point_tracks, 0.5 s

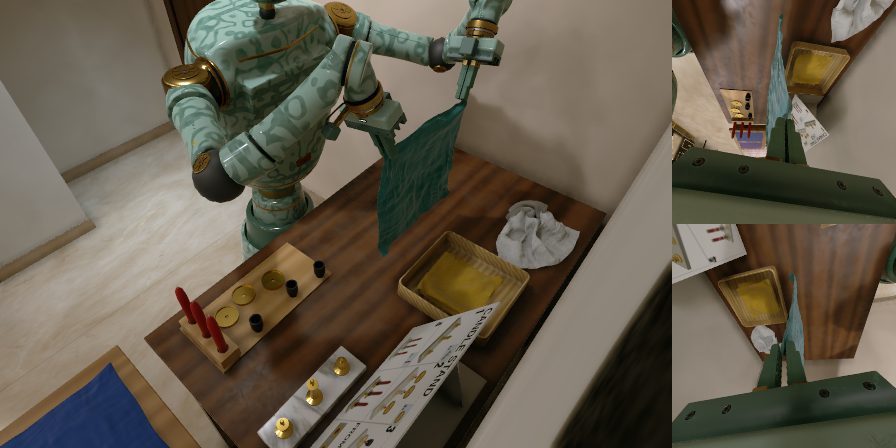R 103 -145 832, 39 54 75, -71 -33 61, 8. L 292 -300 973, -23 94 23, 72 33 -61, 1. Base. Camera 897, -2 -69 -72
0: (366.8, 104.2, 0.742)
1: (392.8, 151.2, 0.823)
2: (381.5, 147.9, 0.840)
10: (477.5, 38.9, 0.945)
11: (465.6, 93.9, 0.967)
12: (457.2, 92.6, 0.980)
base: (0.000, 0.000, 0.000)

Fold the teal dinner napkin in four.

0: (369.3, 110.2, 0.744)
1: (394.7, 156.5, 0.826)
2: (383.9, 153.2, 0.842)
10: (480.3, 44.1, 0.951)
11: (467.5, 98.2, 0.971)
12: (459.6, 96.9, 0.983)
